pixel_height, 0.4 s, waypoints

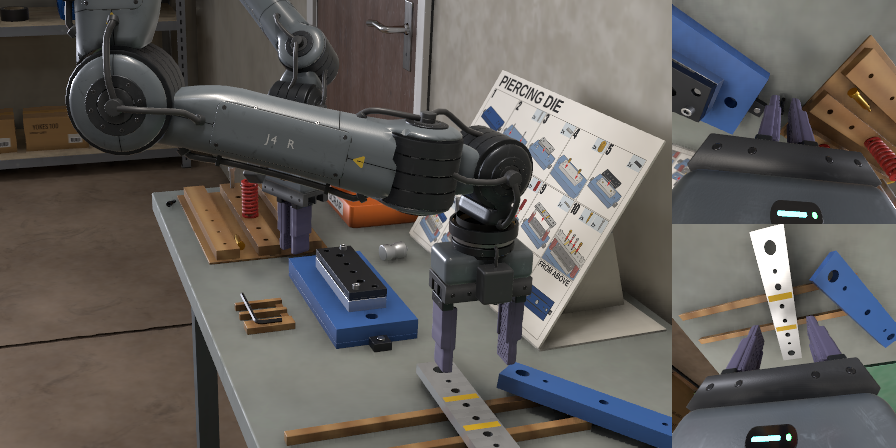R 155 510 963, 0 100 0, 97 -1 26, 61. L -55 567 1418, 0 100 0, -67 0 74, 15. Base. Camera 605, 0 35 94, 100 -1 0

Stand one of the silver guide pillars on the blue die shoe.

L294256013500499500500 B500500500
